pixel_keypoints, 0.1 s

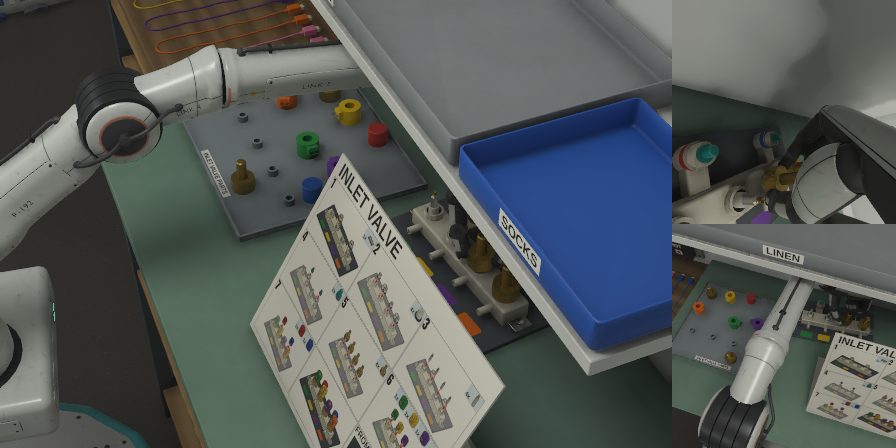R 210 38 1523, -13 93 33, 91 25 -34, 16, tips 22 40 176, 21 91 178, 9 63 94, -14 58 83, -30 58 75. Base. Camera 1130, -3 -74 -68

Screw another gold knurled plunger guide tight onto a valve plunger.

R663419500638534499652541502t501518496i502483495m500500497r499501497l500501498 B500500500
